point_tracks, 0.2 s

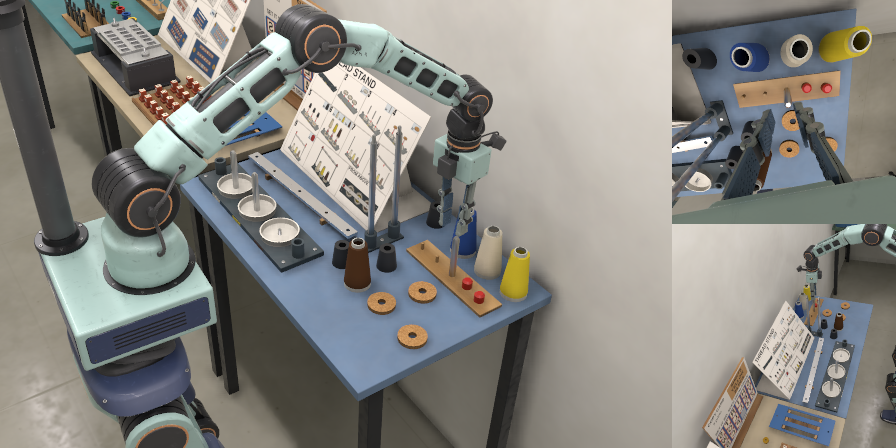R 240 -8 1632, -1 79 61, 65 47 -60, 33. Base. Camera 1151, 0 -79 -62
0: (459.0, 170.0, 1.558)
1: (443.5, 213.2, 1.647)
2: (462.7, 225.2, 1.616)
base: (0.000, 0.000, 0.000)

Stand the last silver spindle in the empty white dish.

0: (463.1, 171.4, 1.555)
1: (447.5, 214.5, 1.644)
2: (467.2, 226.3, 1.614)
